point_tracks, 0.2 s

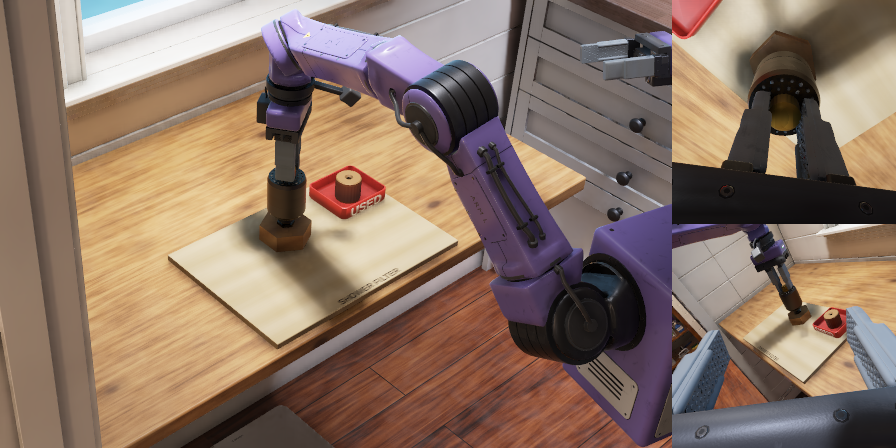R 402 -248 1708, -99 13 -8, -12 -37 92, 94. L -73 -86 1689, -5 80 60, -19 58 -79, 24. Base. Camera 1095, 5 -80 -60
0: (674.5, 51.6, 1.717)
1: (611.8, 69.7, 1.655)
2: (586.3, 51.9, 1.760)
10: (289.0, 96.7, 1.618)
11: (283.3, 173.6, 1.672)
12: (289.8, 158.0, 1.707)
base: (0.000, 0.000, 0.000)

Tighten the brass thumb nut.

0: (674.4, 51.6, 1.717)
1: (611.7, 69.8, 1.655)
2: (586.2, 51.9, 1.760)
10: (289.0, 96.8, 1.618)
11: (279.0, 169.9, 1.679)
12: (294.0, 161.6, 1.700)
